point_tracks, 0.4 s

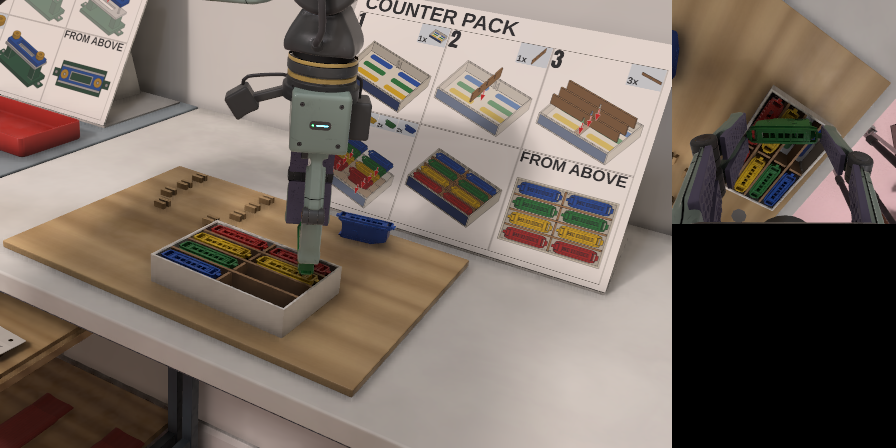R -27 4 736, -9 90 43, 5 44 -90, 73. Camera 1236, 10 -90 -43
0: (317.8, 110.6, 0.684)
1: (306.8, 207.4, 0.778)
2: (308.7, 249.2, 0.694)

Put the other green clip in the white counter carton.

0: (292.7, 113.1, 0.670)
1: (255.9, 215.9, 0.747)
2: (312.6, 248.7, 0.696)
